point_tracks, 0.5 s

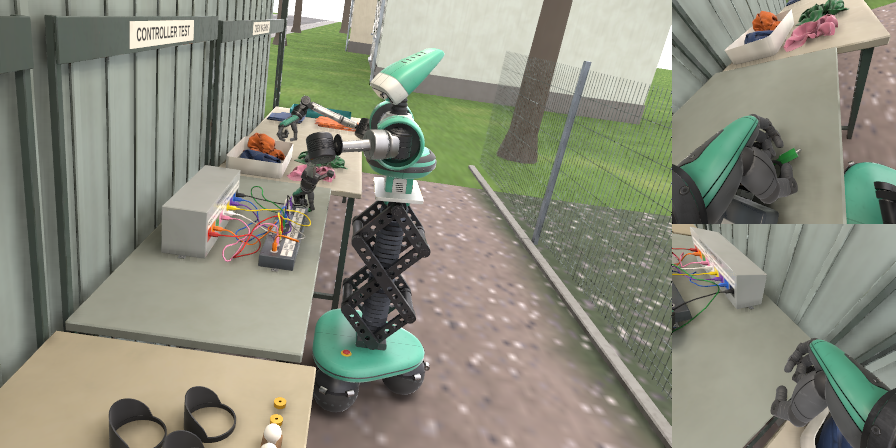R -235 -397 2607, 1 99 11, -88 6 -47, 12, tips 17 28 106, 17 66 108, 6 44 74, -10 41 65, -21 39 60. L -121 -68 2354, 11 86 49, 51 38 -78, 15, tips 17 -26 107, 17 -68 108, 6 -44 74, -10 -40 66, -21 -39 60. Base. Camera 1646, 13 -92 -36
0: (286.3, 116.3, 2.594)
1: (289.7, 141.4, 2.615)
2: (283.6, 141.3, 2.600)
3: (0.017, 0.028, 0.106)
4: (0.017, 0.066, 0.108)
5: (0.006, 0.044, 0.074)
6: (-0.010, 0.041, 0.065)
7: (-0.021, 0.039, 0.060)
10: (303.7, 182.9, 2.295)
11: (309.4, 208.9, 2.341)
12: (305.7, 206.1, 2.368)
13: (0.017, -0.026, 0.107)
14: (0.017, -0.068, 0.108)
15: (0.006, -0.044, 0.074)
16: (-0.010, -0.040, 0.066)
17: (-0.021, -0.039, 0.060)
base: (0.000, 0.000, 0.000)

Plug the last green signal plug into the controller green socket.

3: (0.017, 0.027, 0.107)
4: (0.017, 0.067, 0.108)
5: (0.006, 0.043, 0.074)
7: (-0.021, 0.039, 0.059)
10: (303.1, 185.1, 2.304)
11: (308.6, 211.3, 2.347)
12: (305.6, 208.4, 2.375)
14: (0.017, -0.067, 0.108)
